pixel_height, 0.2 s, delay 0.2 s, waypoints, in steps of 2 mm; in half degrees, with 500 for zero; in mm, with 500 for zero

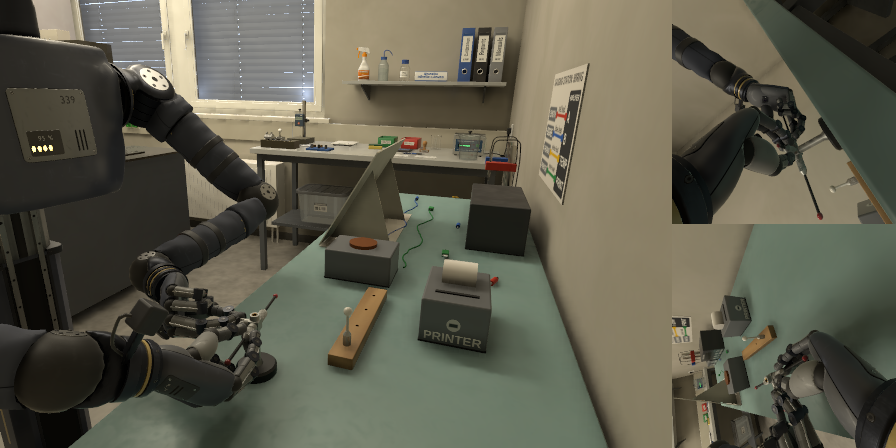R -117 315 495, 29 0 96, 68 71 -21, 4, tips 14 37 124, 23 54 125, 6 57 124, -10 43 56, -22 42 51. L -144 315 535, 98 0 -18, 18 3 98, 7, tips 15 -33 125, 25 -56 126, 6 -55 126, -10 -40 66, -21 -39 59. Camera 1244, 1 29 96, 100 -2 0

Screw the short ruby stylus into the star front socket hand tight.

R244338463500500500496t500514495i499495497m500496498r500500500l501499501 L232320465530500495493t502482494i498507497m499506496r500500496l500500497
